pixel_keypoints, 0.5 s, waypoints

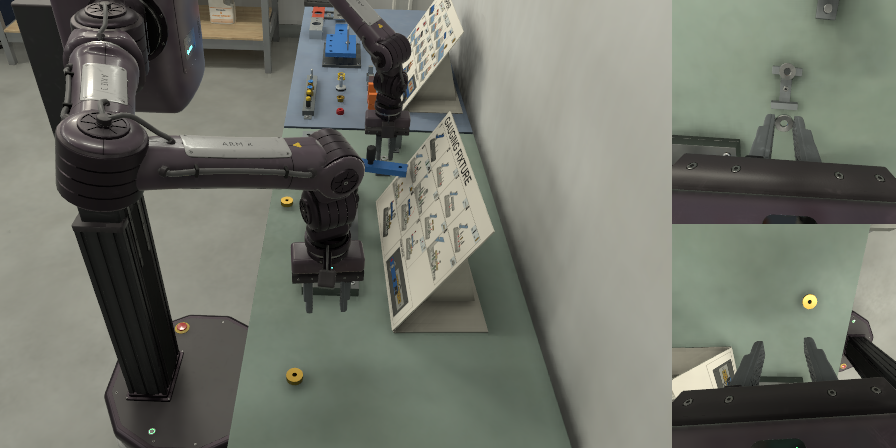R -16 132 959, -3 77 64, -100 3 -8, 46. L 128 -182 1520, -2 77 64, 100 3 -1, 21. Base. Camera 1754, 3 -77 -64

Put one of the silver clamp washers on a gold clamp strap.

R481552503496618516464642490 L537293423537361428529360427 B500500500
